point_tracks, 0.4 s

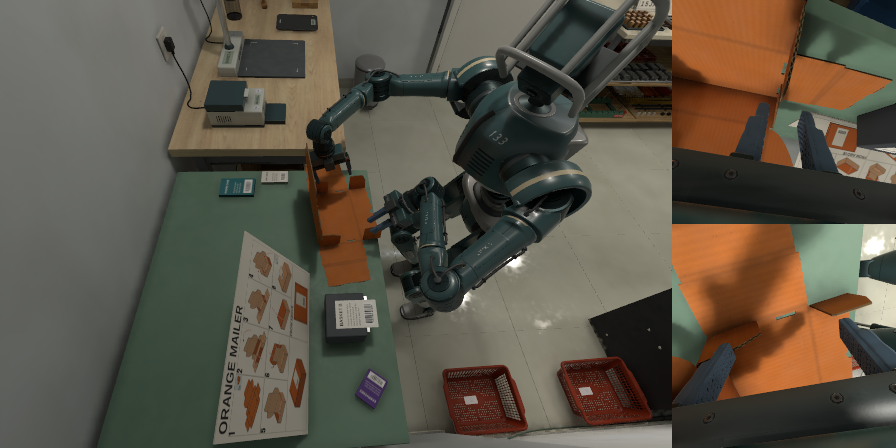R -9 -173 1077, 20 49 85, 96 -26 -7, 107. L 118 3 965, -73 47 49, 18 83 -53, 30. Base. Camera 901, 5 -54 -84
0: (324.8, 151.1, 0.975)
1: (315.3, 179.2, 1.082)
2: (349.6, 169.5, 1.072)
10: (403.6, 204.9, 0.906)
11: (373.8, 230.4, 0.952)
12: (370.0, 217.4, 0.978)
base: (0.000, 0.000, 0.000)

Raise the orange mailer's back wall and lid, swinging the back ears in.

0: (324.4, 153.5, 0.982)
1: (316.3, 181.5, 1.090)
2: (350.2, 170.7, 1.077)
10: (413.7, 205.5, 0.918)
11: (382.1, 229.6, 0.957)
12: (378.2, 216.6, 0.984)
